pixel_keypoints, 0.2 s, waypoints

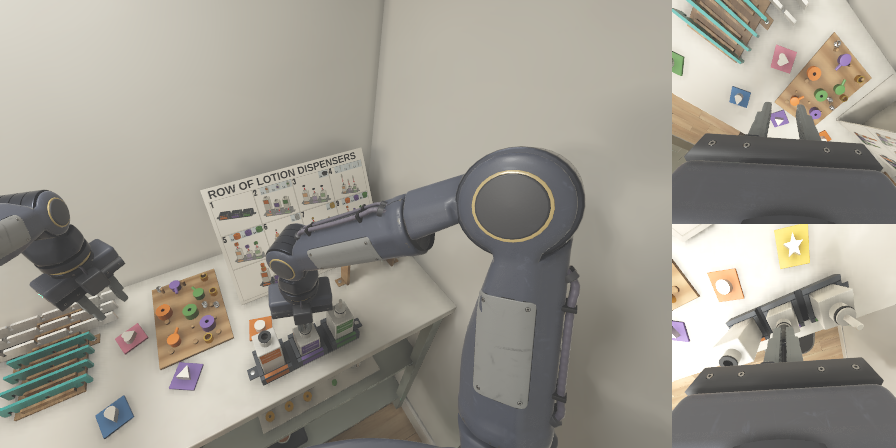R -64 204 638, 0 72 69, 99 -12 12, 6. L -426 151 586, 0 72 69, 48 -61 63, 35. Base. Camera 697, 0 -72 -69

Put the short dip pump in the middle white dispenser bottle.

R463597500459649499477645502 L237558500 B500500500
